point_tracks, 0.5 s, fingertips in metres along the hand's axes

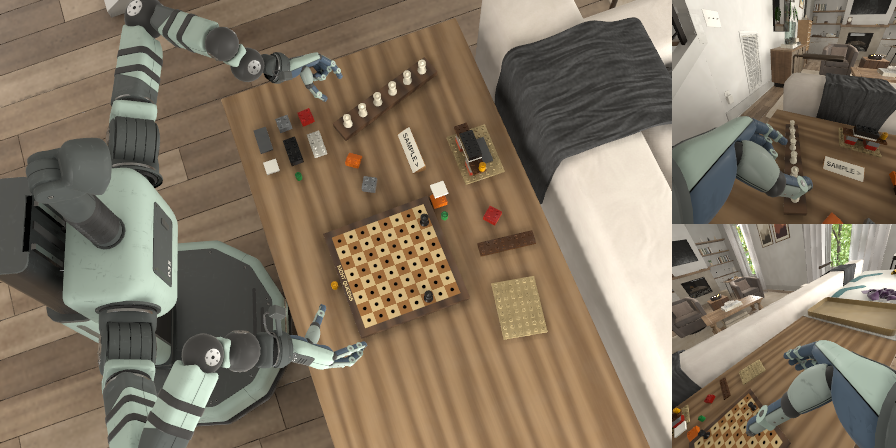R 10 190 1551, 56 -49 66, 72 68 -10, 81, tips 13 -10 103, 18 89 104, 3 90 105, -11 90 102. L -12 -304 1870, 67 59 45, -51 80 -31, 35, tips 13 -7 104, 13 -71 106, 5 -37 62, -9 -34 56. Base. Camera 1868, -9 -32 -94
0: (301.6, 367.1, 1.471)
1: (320.6, 308.1, 1.556)
2: (360.5, 346.6, 1.545)
3 thumb: (0.013, -0.010, 0.103)
4 index: (0.018, 0.089, 0.104)
5 middle: (0.003, 0.090, 0.105)
6 ring: (-0.011, 0.090, 0.102)
10: (292.0, 46.9, 1.816)
11: (323.3, 93.9, 1.861)
12: (336.0, 75.1, 1.879)
13 thumb: (0.013, -0.007, 0.104)
14 index: (0.013, -0.071, 0.106)
15 middle: (0.005, -0.037, 0.062)
16 ring: (-0.009, -0.034, 0.056)
base: (0.000, 0.000, 0.000)

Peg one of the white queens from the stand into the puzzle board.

0: (301.6, 367.3, 1.471)
1: (320.6, 308.3, 1.556)
2: (360.5, 346.8, 1.545)
10: (292.4, 50.0, 1.900)
11: (316.7, 95.4, 1.960)
12: (329.1, 82.2, 1.968)
13 thumb: (0.013, -0.014, 0.105)
14 index: (0.013, -0.062, 0.106)
15 middle: (0.005, -0.037, 0.063)
